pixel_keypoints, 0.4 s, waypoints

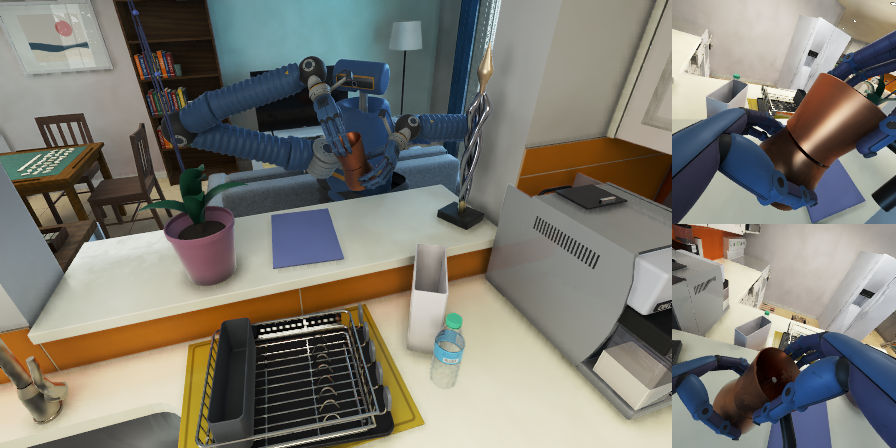R 31 -242 1045, 42 78 46, -2 52 -85, 90, tips 14 -3 146, 23 102 143, 5 102 143, -11 97 138. L 73 -165 1104, -85 50 16, -21 -60 77, 87, tips 14 9 143, 23 -91 142, 6 -95 142, -11 -95 138. Camera 755, -4 -85 -52

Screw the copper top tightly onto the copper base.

R497320497517369485505388512t503539501i498467499m501482499r501495500 L554391500519410495525432505t503455497i498530496m500518498r501509500
